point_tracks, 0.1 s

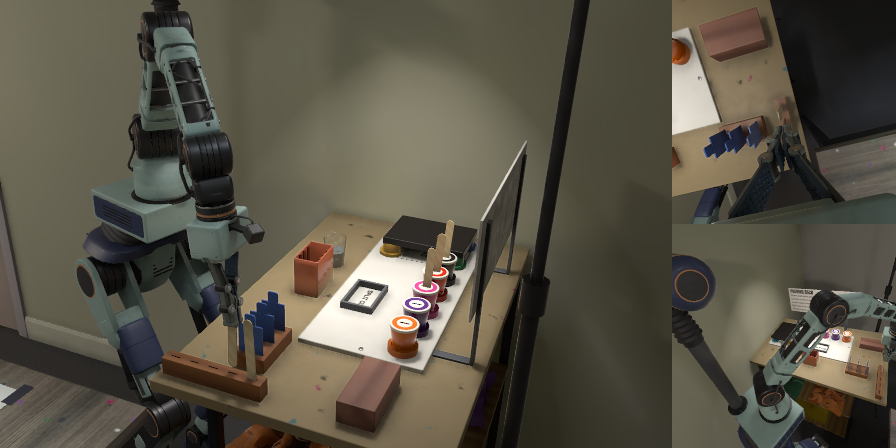R -177 154 1150, 8 93 37, -39 37 -85, 1. Base. Camera 775, 2 -91 -41
0: (221.4, 249.2, 1.106)
1: (234.2, 310.6, 1.159)
2: (227.9, 316.5, 1.142)
base: (0.000, 0.000, 0.000)

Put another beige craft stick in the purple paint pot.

0: (226.6, 224.6, 1.093)
1: (239.1, 287.9, 1.146)
2: (233.1, 293.3, 1.129)
